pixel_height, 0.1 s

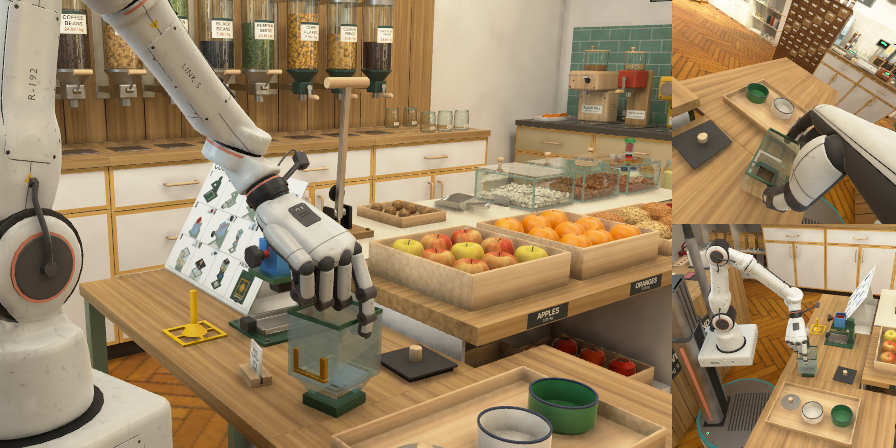R 1 372 1005, 12 98 13, 75 0 -66, 62, tips 21 10 177, 21 125 178, 9 62 91, -14 59 81, -31 59 74. Base. Camera 515, 0 23 97, 100 -1 0

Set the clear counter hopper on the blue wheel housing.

R332305156500500500485t501528498i502473499m500501499r500501498l501500500
